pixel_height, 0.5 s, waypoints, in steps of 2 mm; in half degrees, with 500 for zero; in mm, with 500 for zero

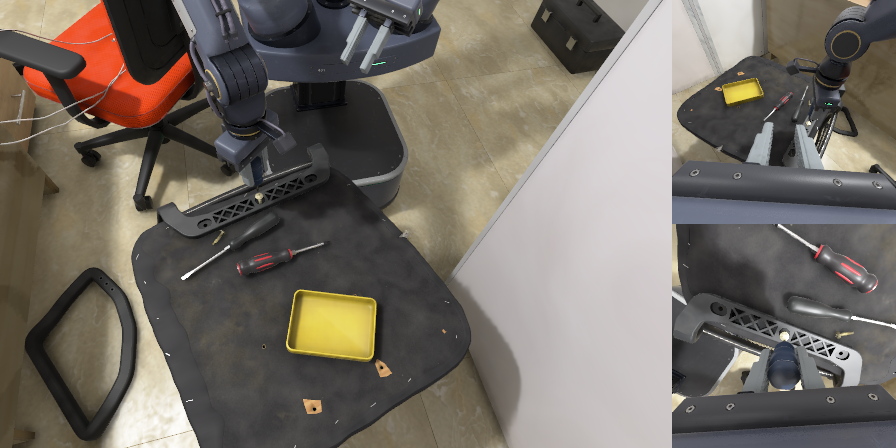R -118 623 480, 0 100 0, -55 0 -84, 30. L 59 438 576, -44 57 -69, -85 0 53, 26. Camera 1275, 5 86 51, 100 -6 0

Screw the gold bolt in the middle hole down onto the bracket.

R255176319500500500470 L356059418500500500500
